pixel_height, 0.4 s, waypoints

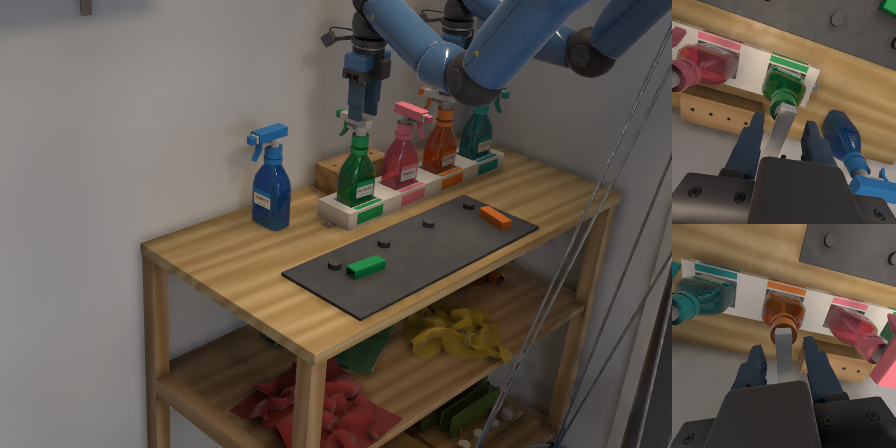R 293 595 1895, 0 100 0, -35 0 -94, 42. L 97 595 1695, 0 100 0, -61 0 -79, 42. Base. Camera 828, 3 45 89, 100 -7 0

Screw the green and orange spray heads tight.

R448085235500396500500 L362109234500397500500 B500500500
